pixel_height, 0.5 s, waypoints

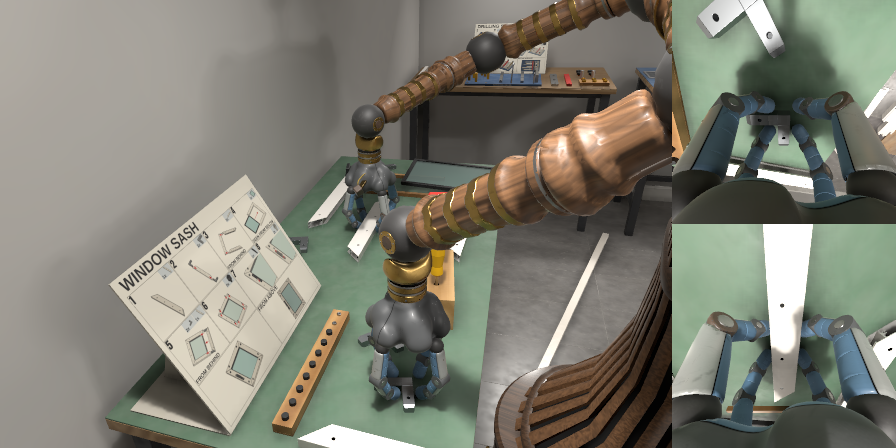R 61 636 1229, 1 100 2, -44 -2 90, 51, tips 0 -35 177, 35 3 177, 3 35 178, -35 -2 177. L 82 635 638, 0 100 0, 74 0 67, 43, tips 0 31 179, 31 0 179, 0 -32 178, -31 0 179. Base. Camera 653, -3 46 89, 100 6 0

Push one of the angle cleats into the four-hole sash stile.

R371221016501500499485t501511495i481486491m486481490r515513493 L406379016500500500486t500492500i493500500m500507500r507500500 B500500500
